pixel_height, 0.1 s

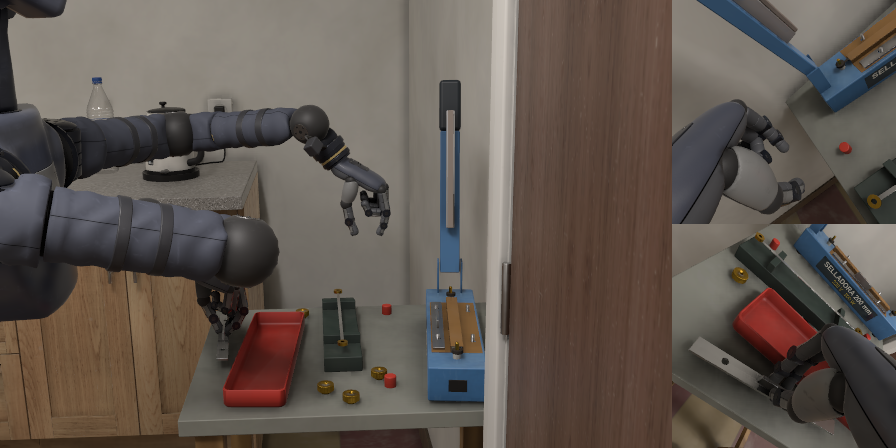R -202 488 1271, 3 100 0, 99 -3 10, 0, tips 15 40 124, 23 54 126, 6 54 125, -10 42 56, -22 42 51. L 50 373 1458, 0 100 0, -99 0 10, 19, tips 15 -23 125, 15 -70 126, 6 -43 74, -10 -41 66, -22 -39 59. Base. Camera 525, -1 24 97, 100 2 0

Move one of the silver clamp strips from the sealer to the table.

R223333022500500499501t502513495i499494498m500494497r500500501l500500500 L366228152500500500501t500500500i500500500m500500500r500500499l501500500 B500500500
